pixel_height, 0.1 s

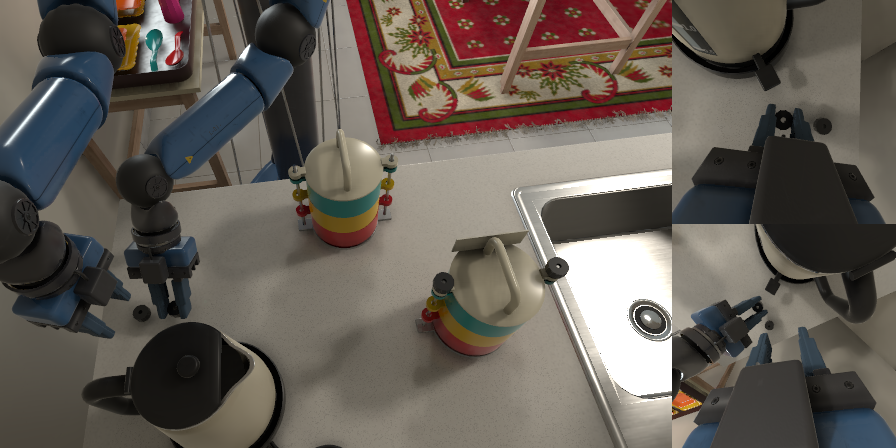R -307 532 190, 0 100 0, -17 0 -99, 40. L -284 682 249, 0 84 -54, -100 0 0, 24. Base. Camera 724, -2 86 51, 100 3 0

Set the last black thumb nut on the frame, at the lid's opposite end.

R109310185 L186297057521503498492 B500500500
